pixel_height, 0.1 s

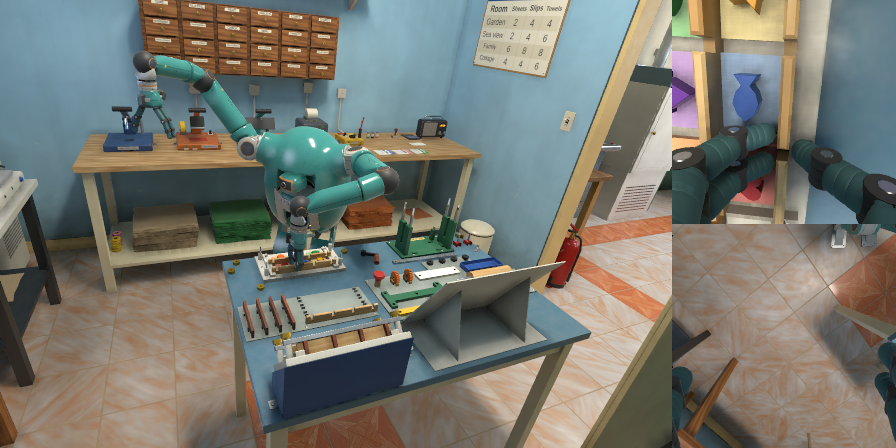R -636 397 1418, 0 100 0, 97 0 -24, 126, tips 0 -75 146, 12 74 147, -12 74 147. L -73 760 1162, -2 100 7, 38 7 -92, 11, tips 0 14 145, 12 -14 147, -12 -14 146. Base. Camera 805, 4 45 89, 100 -9 0

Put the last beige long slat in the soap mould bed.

R152130408 L296259067500500500506t500505500i500496500m500496500 B500500500
